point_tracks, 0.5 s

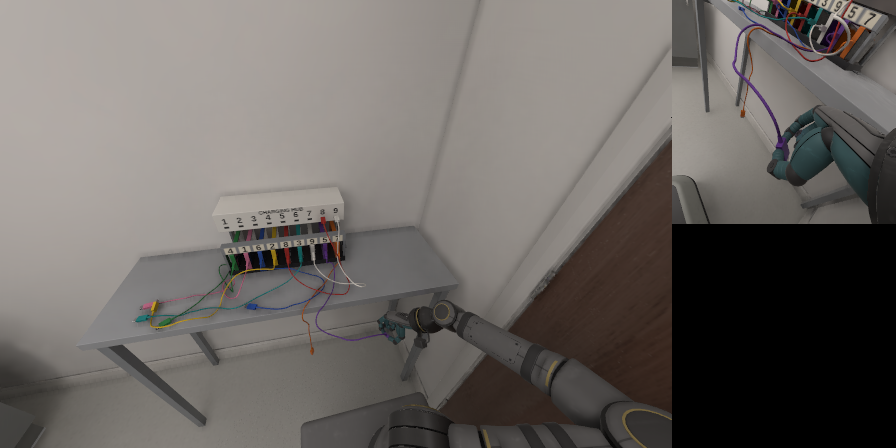R 152 343 682, -29 88 38, -61 -47 63, 5, tips 15 26 91, 15 50 92, 6 37 53. Base. Camera 1466, 0 -81 -59
0: (400.7, 306.4, 0.637)
1: (388.1, 338.7, 0.674)
2: (381.9, 332.2, 0.690)
3: (0.015, 0.026, 0.091)
4: (0.015, 0.050, 0.092)
5: (0.006, 0.037, 0.053)
base: (0.000, 0.000, 0.000)

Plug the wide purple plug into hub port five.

0: (401.1, 303.8, 0.628)
1: (387.8, 335.9, 0.668)
2: (382.8, 330.7, 0.681)
3: (0.017, 0.041, 0.084)
4: (0.018, 0.036, 0.084)
5: (0.006, 0.037, 0.054)
